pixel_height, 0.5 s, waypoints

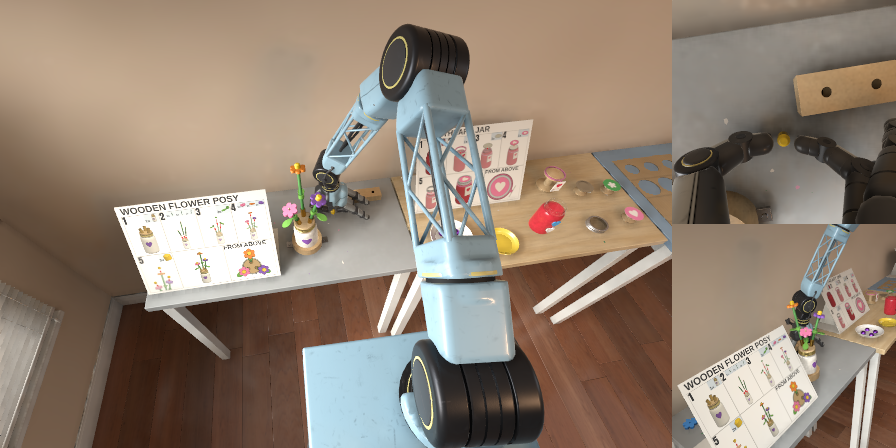R -10 968 745, 4 98 17, 100 -3 -5, 24, tips 0 -25 158, 30 125 157, 0 23 160, -30 124 157. Base. Camera 981, 0 82 58, 100 0 0

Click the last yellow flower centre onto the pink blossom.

R332210011500501500501t500500500i500499501m500499500r500500500 B500500500
